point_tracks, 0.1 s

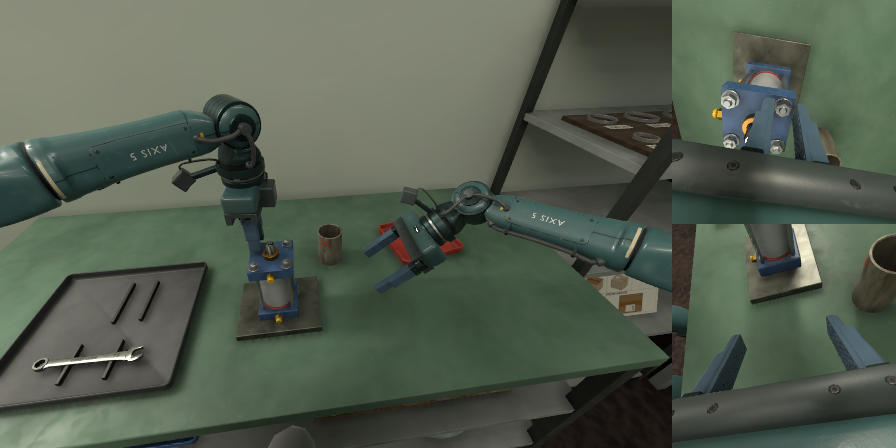R 78 84 558, -76 58 30, -13 -59 79, 85. L -143 28 517, -1 80 60, -5 -60 80, 21. Base. Camera 500, 0 -79 -61
0: (428.4, 231.4, 0.521)
1: (382.3, 287.6, 0.516)
2: (368.9, 248.5, 0.600)
10: (243.0, 178.7, 0.445)
11: (257.1, 231.4, 0.533)
12: (253.3, 246.0, 0.500)
base: (0.000, 0.000, 0.000)

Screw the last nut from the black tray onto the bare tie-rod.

10: (242.9, 178.8, 0.444)
11: (258.2, 231.5, 0.532)
12: (251.8, 246.1, 0.500)
